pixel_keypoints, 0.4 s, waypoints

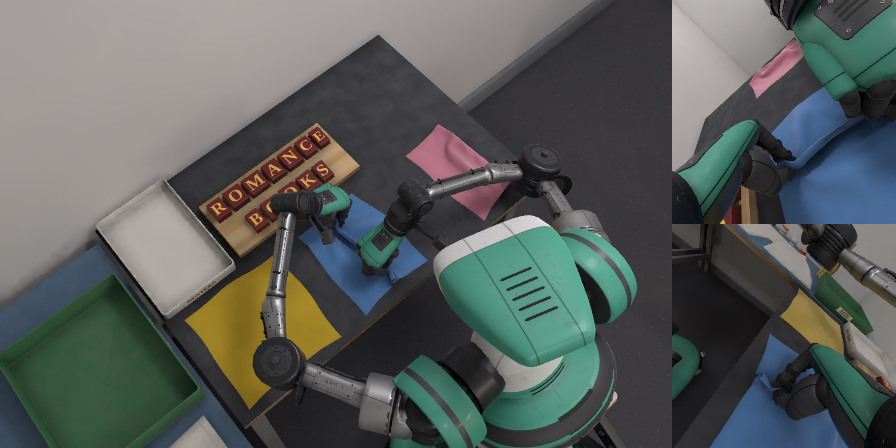R 99 104 1620, 3 45 89, -77 58 -26, 0, tips 16 34 123, 23 47 125, 7 50 123, -10 43 56, -22 42 51. L 4 -7 1678, 5 44 90, -78 58 -24, 0, tips 15 -34 124, 24 -46 124, 6 -46 124, -10 -43 56, -22 -42 51. Base. Camera 1520, -4 -44 -90

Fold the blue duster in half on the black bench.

R544533497546562497539570497t501518494i497490496m499495498r500500500l500500500 L497457498496497498503490498t502480493i496509496m499508496r500499500l500499500 B500500500
